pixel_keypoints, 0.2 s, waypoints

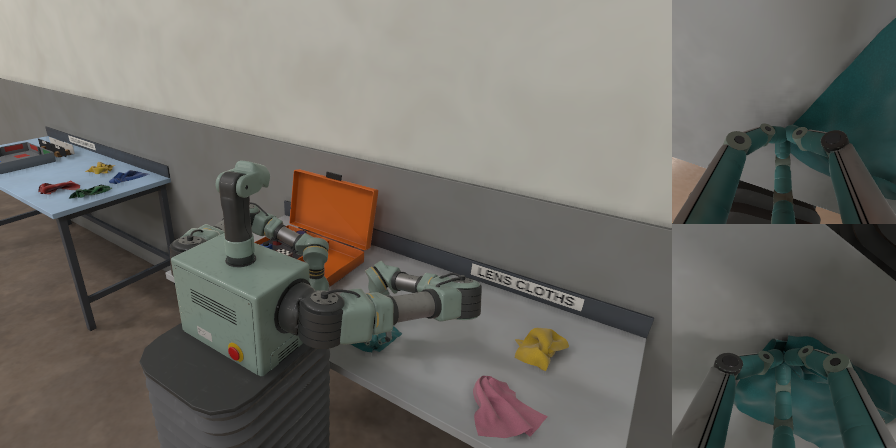R 122 372 1410, -4 92 40, -79 -27 55, 2, tips 0 -10 143, 9 5 142, -8 3 142. L -73 305 1546, -4 92 40, 92 -12 36, 0, tips 0 8 145, 4 -1 142, -5 -5 144. Base. Camera 966, 1 -90 -43

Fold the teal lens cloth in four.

R540631501539679505537676502t500507495i488494492m511495492 L478589501483632504474634502t500488493i489505493m515511489 B500500500
